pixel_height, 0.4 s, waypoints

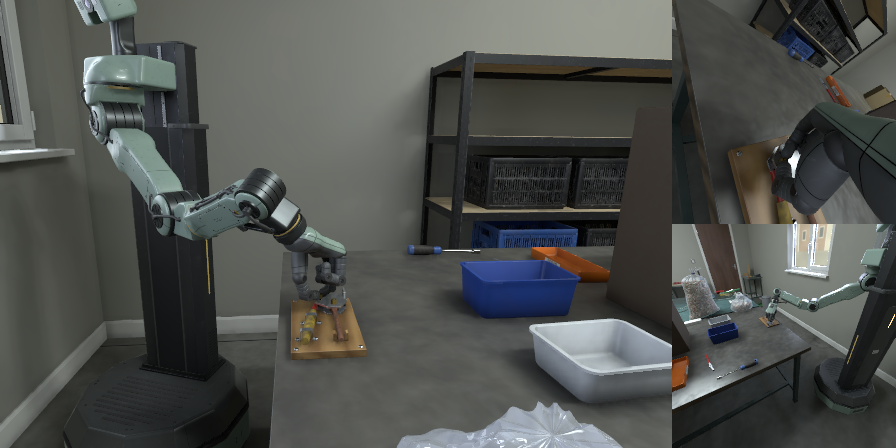R -25 329 775, 12 99 -9, 72 -3 70, 0, tips 22 43 128, 25 67 130, 8 54 76, -13 51 68. Base. Camera 361, 0 22 98, 100 -1 0

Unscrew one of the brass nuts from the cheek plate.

R321298031495462504500t501506497i501495497m500500500r500499500 B500500500
